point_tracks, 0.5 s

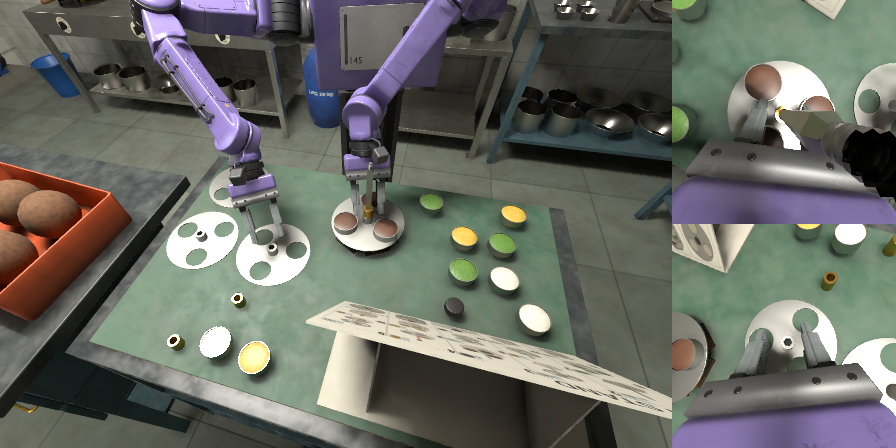R -149 22 677, 24 95 21, -94 28 -17, 46. L 74 -36 712, 7 93 36, -100 8 -1, 44. Camera 613, -5 -63 -78
0: (249.7, 179.0, 0.652)
1: (281.2, 228.7, 0.683)
2: (251.2, 237.4, 0.671)
10: (365.4, 154.3, 0.670)
11: (353.3, 208.5, 0.712)
12: (381.3, 206.3, 0.713)

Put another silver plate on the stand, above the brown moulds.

0: (253.2, 190.2, 0.678)
1: (283.4, 237.6, 0.708)
2: (254.5, 246.1, 0.697)
10: (363.8, 144.1, 0.675)
11: (353.5, 198.4, 0.720)
12: (380.8, 194.9, 0.723)
